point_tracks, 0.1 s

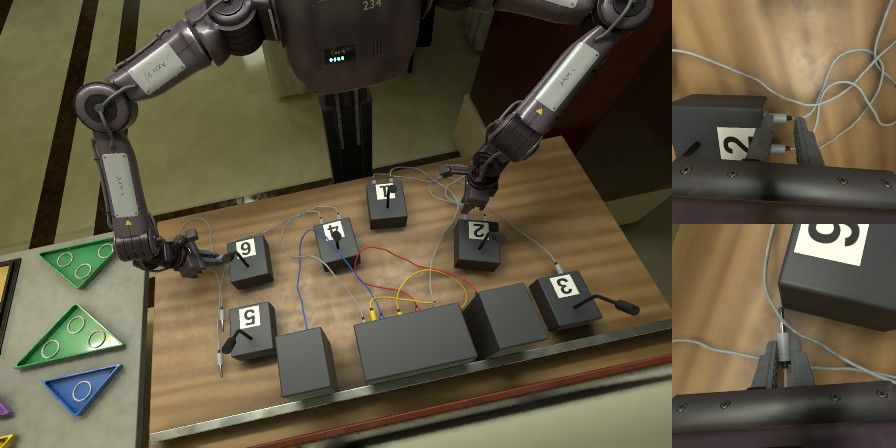R -344 100 1071, 50 15 85, 52 73 -44, 13. L 343 -51 992, 2 45 89, 20 -88 44, 22. Base. Camera 976, -9 -46 -88
0: (178.6, 254.8, 0.968)
1: (212.4, 253.8, 1.078)
2: (216.7, 262.6, 1.063)
10: (479.1, 178.6, 0.885)
11: (464.9, 197.2, 1.001)
12: (464.2, 210.8, 0.983)
base: (0.000, 0.000, 0.000)

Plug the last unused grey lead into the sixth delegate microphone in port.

0: (178.9, 254.9, 0.970)
1: (213.5, 255.5, 1.077)
2: (216.2, 260.9, 1.068)
10: (478.8, 178.8, 0.885)
11: (464.7, 197.3, 1.002)
12: (463.9, 210.9, 0.983)
